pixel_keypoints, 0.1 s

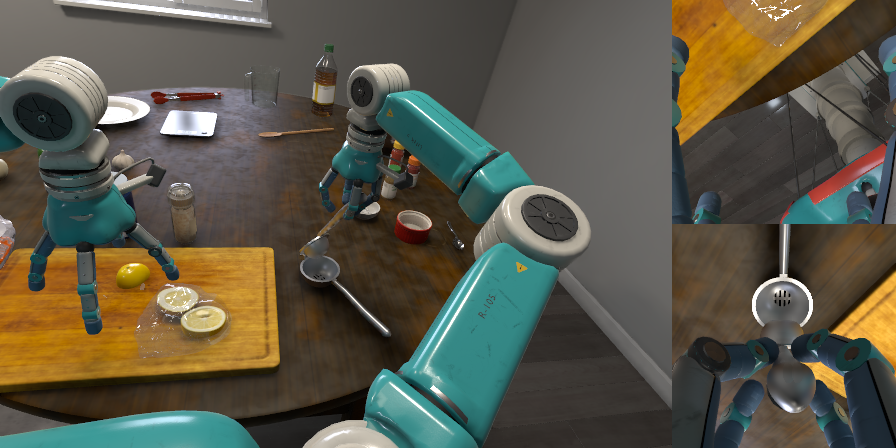R 20 -28 690, -19 77 60, -98 -13 -14, 28, tips 0 -14 123, 15 0 124, 0 27 123, -27 0 123. L -277 64 473, -13 81 57, 96 -4 28, 126, tips 0 73 123, 73 0 123, 0 -73 123, -73 0 123. Camera 1487, 13 -81 -57

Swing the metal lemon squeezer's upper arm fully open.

R509359516510455508486451511t500500500i495500498m500500500r500500500 L248451500
